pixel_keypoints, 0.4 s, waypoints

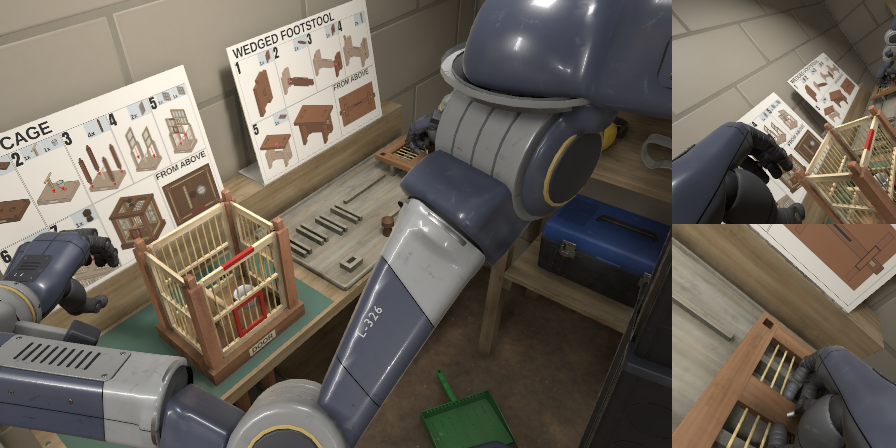R 225 -170 1365, 8 80 59, -74 -35 57, 15, tips 17 23 107, 18 61 108, 6 44 73, -10 40 65, -21 39 59. L -289 69 663, 9 30 95, -4 95 -30, 34, tips 15 -22 124, 21 -71 126, 4 -71 126, -13 -72 122, -28 -74 109. Base. Camera 751, -5 -79 -61

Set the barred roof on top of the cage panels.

R588336501590402504583399498t501510496i502488494m500500496r500500496l501501496 L209547500264617499271547501t500500500i500500500m500500500r500500500l500500500 B500500500
